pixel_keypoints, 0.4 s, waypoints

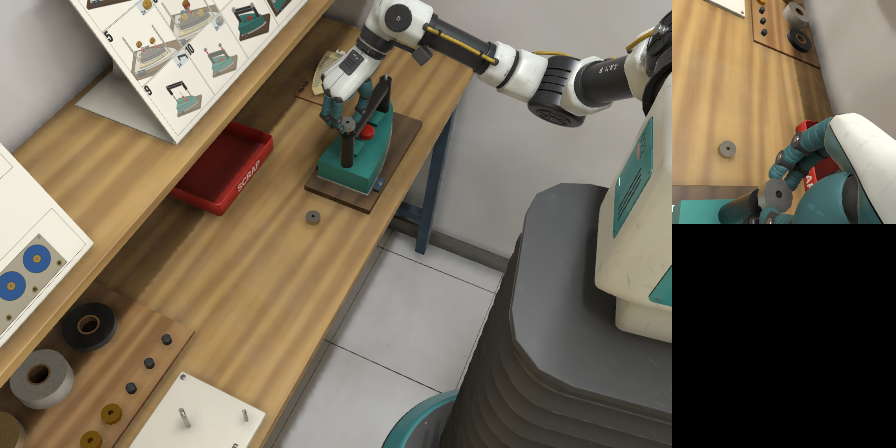R 22 -193 1217, -1 61 79, -82 45 -35, 21, tips 16 28 124, 23 65 125, 6 64 125, -10 42 56, -22 41 51. Base. Camera 1035, 1 -61 -79

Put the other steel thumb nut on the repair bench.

R502272496509345494496351499t501515496i499492497m500494497r500500500l501500500 B500500500
